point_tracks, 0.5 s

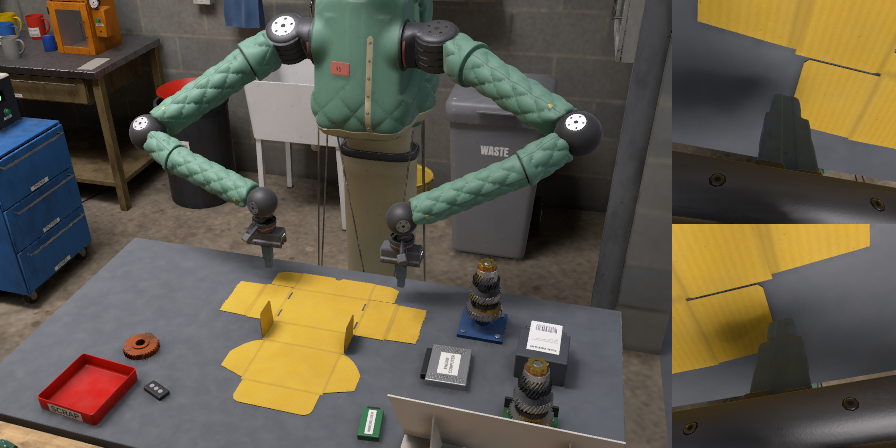R -202 117 2087, 4 86 50, -95 -12 29, 0. L 185 165 1971, 4 86 51, -95 -12 28, 0. Base. Camera 2032, -4 -86 -51
0: (264.2, 227.7, 2.026)
1: (270.9, 262.4, 2.084)
2: (264.7, 261.5, 2.090)
10: (400.6, 245.5, 1.910)
11: (396.7, 280.7, 1.974)
12: (403.6, 281.7, 1.968)
base: (0.000, 0.000, 0.000)

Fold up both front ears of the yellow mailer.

0: (263.8, 228.7, 2.024)
1: (270.6, 263.4, 2.082)
2: (264.5, 262.4, 2.088)
10: (400.5, 246.6, 1.910)
11: (396.6, 281.7, 1.973)
12: (403.5, 282.7, 1.968)
